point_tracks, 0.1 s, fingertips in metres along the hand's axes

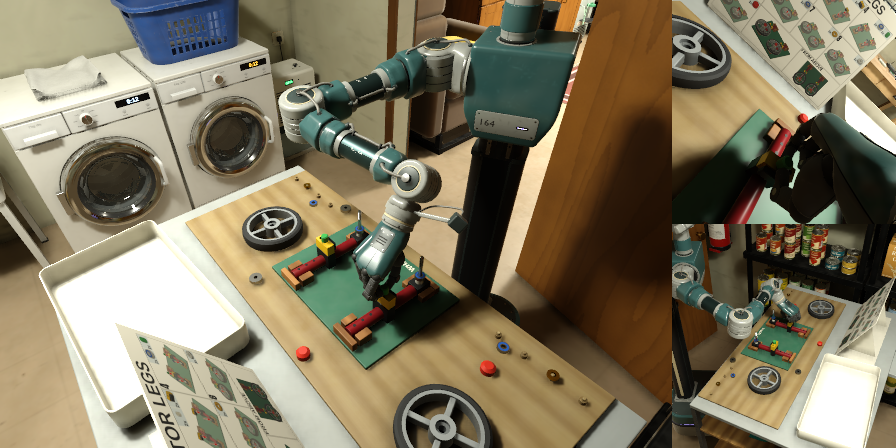R 87 132 817, 5 77 63, -71 47 -52, 2, tips 18 34 106, 19 57 107, 7 45 63, -10 43 56, -22 42 51. Base. Camera 703, -5 -77 -64
0: (382.4, 246.0, 0.741)
1: (384.9, 289.5, 0.823)
2: (377.1, 296.0, 0.811)
3 thumb: (0.018, 0.034, 0.106)
4 index: (0.019, 0.057, 0.107)
5 middle: (0.007, 0.045, 0.063)
6 ring: (-0.010, 0.043, 0.056)
7 little: (-0.022, 0.042, 0.051)
base: (0.000, 0.000, 0.000)

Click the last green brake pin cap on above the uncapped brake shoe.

0: (382.3, 247.6, 0.743)
1: (384.4, 291.0, 0.825)
2: (377.5, 296.9, 0.815)
3 thumb: (0.018, 0.042, 0.101)
4 index: (0.021, 0.045, 0.101)
5 middle: (0.007, 0.044, 0.063)
6 ring: (-0.010, 0.042, 0.056)
7 little: (-0.021, 0.041, 0.051)
